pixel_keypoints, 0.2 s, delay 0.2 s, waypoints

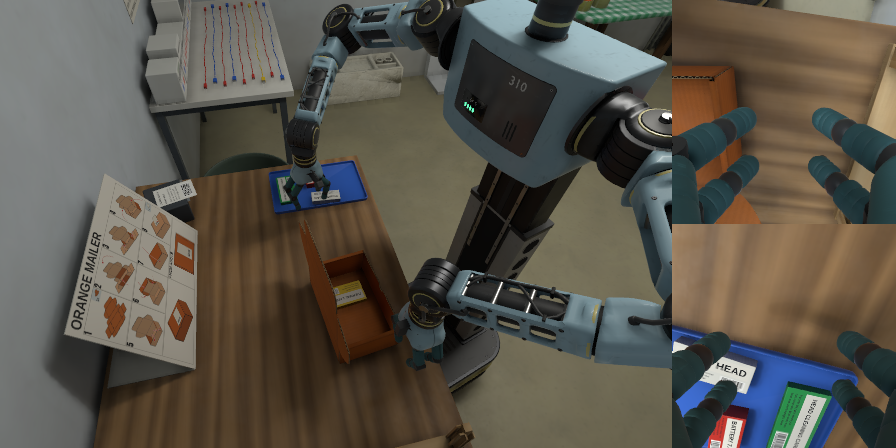R -81 -80 1117, 0 65 76, -87 37 -31, 67, tips 19 -41 131, 19 41 131, -19 42 131, -19 -41 131. L 151 238 750, 0 65 76, 33 72 -61, 35, tips 19 25 131, 19 -25 131, -19 -25 131, -19 25 131. Base. Camera 897, 0 -65 -76

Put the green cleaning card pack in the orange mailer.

R449392581468432569438441580t500499500i500500500m500501500r500499500 L586639499582697502571663497t500500500i500499501m500500500r500501500 B500500500
